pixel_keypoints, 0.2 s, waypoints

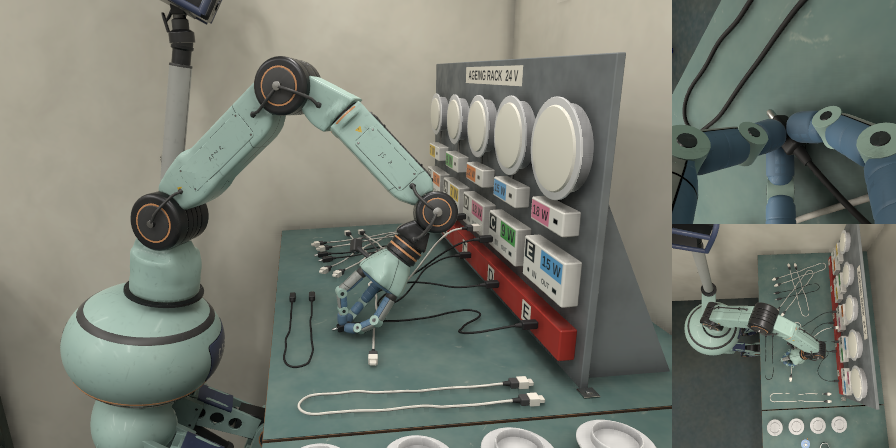R 19 176 919, -62 78 6, 75 56 36, 5, tips 0 -8 142, 12 4 144, -12 4 144. Base. Camera 1252, -4 -96 -29

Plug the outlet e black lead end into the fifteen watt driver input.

R551555495505630496514638494t500505498i481496489m519496489 B500500500
